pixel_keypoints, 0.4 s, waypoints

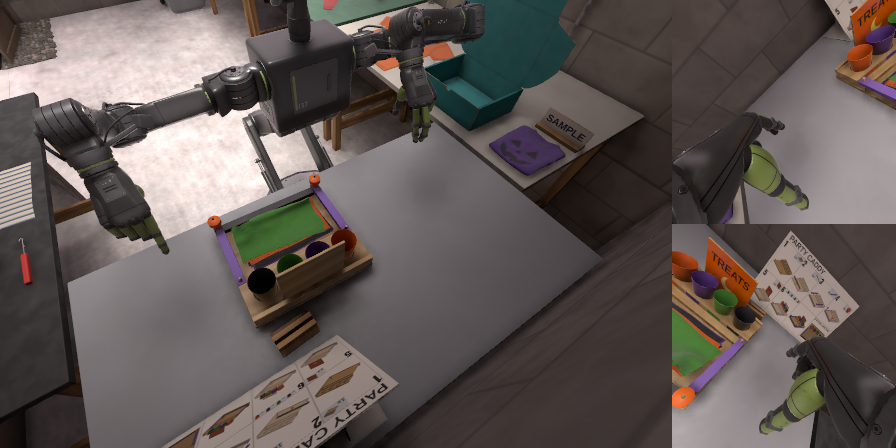R -367 10 609, -3 56 83, 59 68 -44, 71, tips 15 -13 123, 15 104 124, 7 44 75, -10 40 66, -22 39 59. L 191 -269 812, -2 56 83, -41 -76 50, 96, tips 15 12 123, 24 -106 124, 6 -106 125, -10 -40 66, -21 -39 60. Base. Camera 725, 1 -56 -83

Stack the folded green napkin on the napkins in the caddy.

done
